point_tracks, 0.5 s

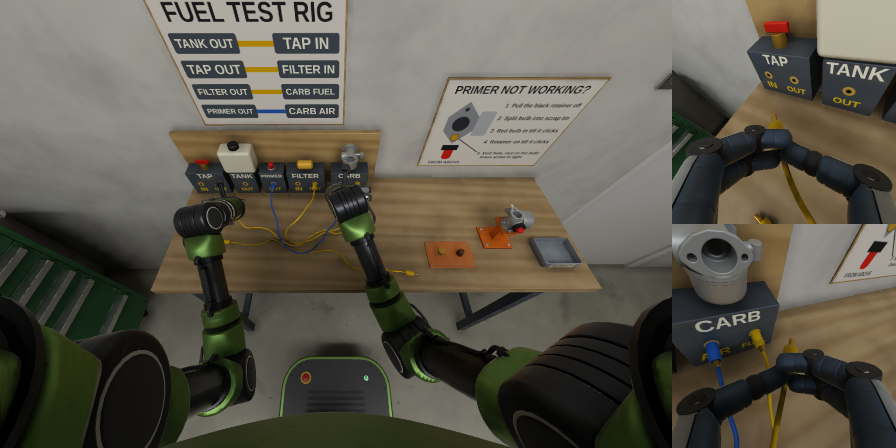R 73 -105 787, 48 -22 85, 88 16 -45, 0, tips 0 -5 129, 12 2 129, -12 10 132. L -350 -63 762, -51 -19 84, 85 -19 48, 0, tips 0 5 128, 12 -2 129, -12 -10 132. Base. Head 0 56. Camera 1558, 0 -56 -83
0: (340.5, 194.4, 0.685)
1: (355.1, 189.6, 0.791)
2: (360.9, 190.2, 0.782)
3: (0.000, -0.005, 0.129)
4: (0.012, 0.002, 0.129)
5: (-0.012, 0.010, 0.132)
10: (226.6, 207.8, 0.662)
11: (224.2, 201.8, 0.767)
12: (217.2, 202.8, 0.757)
13: (0.000, 0.005, 0.128)
14: (0.012, -0.002, 0.129)
15: (-0.012, -0.010, 0.132)
base: (0.000, 0.000, 0.000)
head: (0.002, 0.978)

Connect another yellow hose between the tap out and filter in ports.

0: (321.3, 200.8, 0.673)
1: (325.4, 191.4, 0.787)
2: (331.5, 190.5, 0.783)
3: (0.000, 0.002, 0.124)
4: (0.012, -0.002, 0.127)
5: (-0.012, 0.001, 0.127)
10: (202.9, 209.4, 0.656)
11: (218.3, 198.9, 0.769)
12: (211.3, 198.2, 0.764)
13: (0.000, 0.000, 0.126)
14: (0.012, 0.000, 0.128)
15: (-0.012, -0.002, 0.127)
